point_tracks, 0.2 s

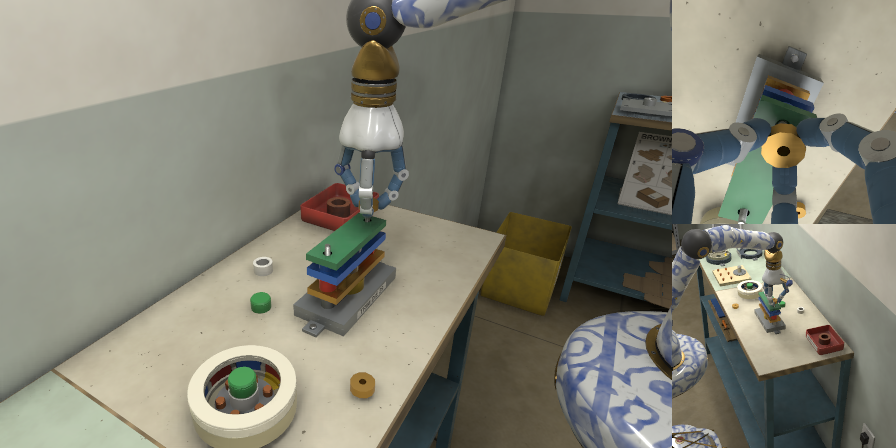R 49 -32 685, 0 88 48, 76 31 -57, 22, tips 0 -18 145, 16 9 145, -17 11 145. Base. Camera 431, 0 -88 -47
0: (371.3, 122.3, 0.627)
1: (356.9, 197.5, 0.697)
2: (379.5, 205.6, 0.673)
3: (0.000, -0.018, 0.145)
4: (0.016, 0.009, 0.145)
5: (-0.017, 0.011, 0.145)
base: (0.000, 0.000, 0.000)

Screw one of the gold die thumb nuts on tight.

0: (371.6, 125.1, 0.630)
1: (355.7, 199.8, 0.699)
2: (381.1, 207.7, 0.677)
3: (0.000, 0.013, 0.124)
4: (-0.022, -0.012, 0.112)
5: (0.021, -0.013, 0.111)
